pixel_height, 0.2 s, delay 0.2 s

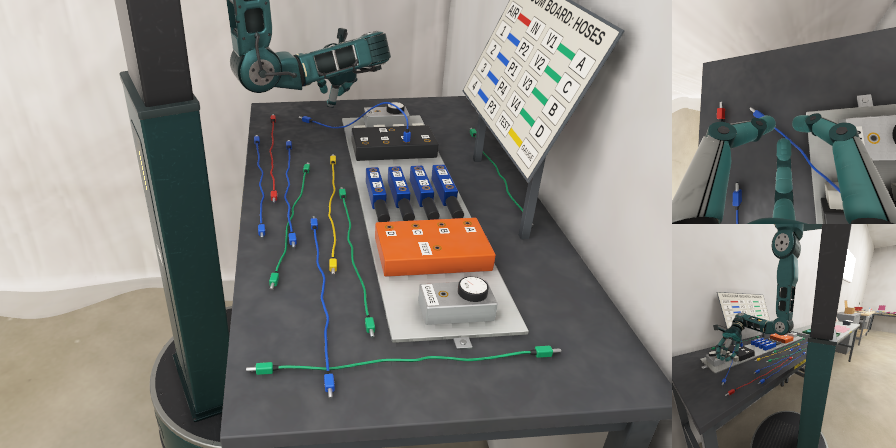R -13 557 1470, -16 82 55, 81 43 -40, 25, tips 0 -21 152, 18 10 152, -18 10 152. Base. Camera 647, 0 54 84, 100 0 0

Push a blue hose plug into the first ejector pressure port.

R320104059493510551501t500501500i500500500m500500500 B500500500
